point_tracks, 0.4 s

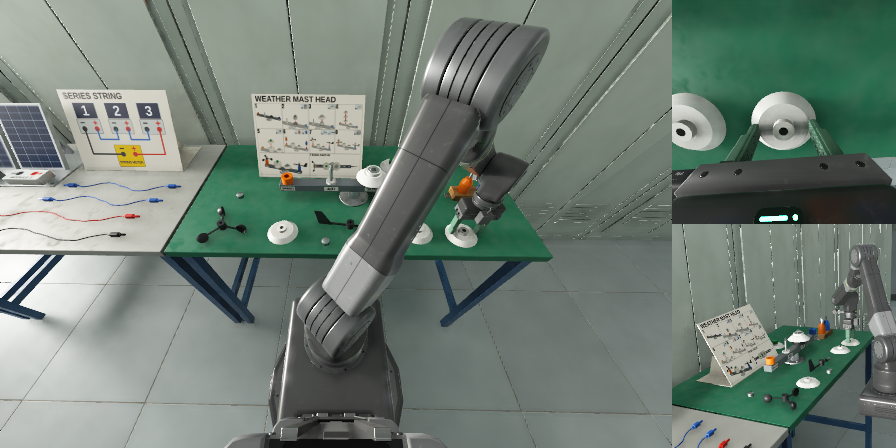R 412 18 717, -1 64 76, 100 2 -1, 70. Base. Head 0 50. Camera 588, 0 -64 -77
0: (482.7, 201.9, 0.625)
1: (449.6, 228.6, 0.717)
2: (477.7, 229.0, 0.717)
base: (0.000, 0.000, 0.000)
head: (0.000, 0.871)

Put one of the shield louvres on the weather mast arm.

0: (482.7, 202.3, 0.626)
1: (455.8, 228.9, 0.718)
2: (471.3, 229.2, 0.717)
base: (0.000, 0.000, -0.001)
